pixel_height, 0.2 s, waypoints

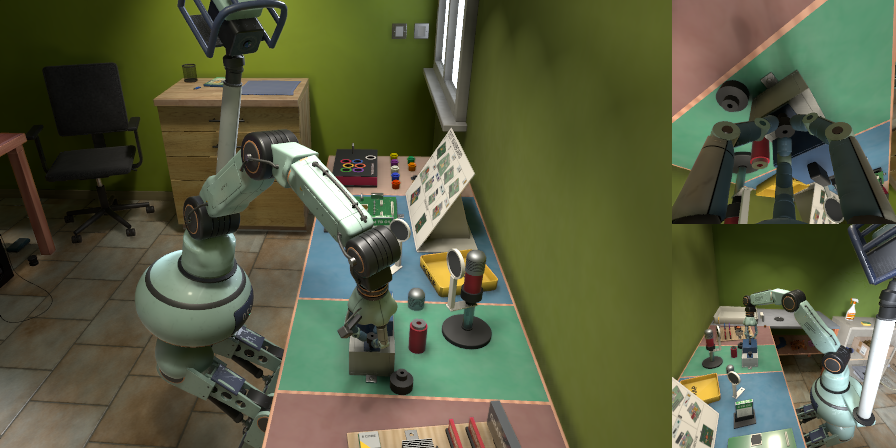R 64 721 835, 3 97 24, -39 -21 90, 17, tips 0 -15 145, 14 8 146, -15 9 146. Base. Camera 820, -1 48 88, 100 2 0

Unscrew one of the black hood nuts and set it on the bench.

R371334103501504501499t500499501i501500500m499501500 B500499500
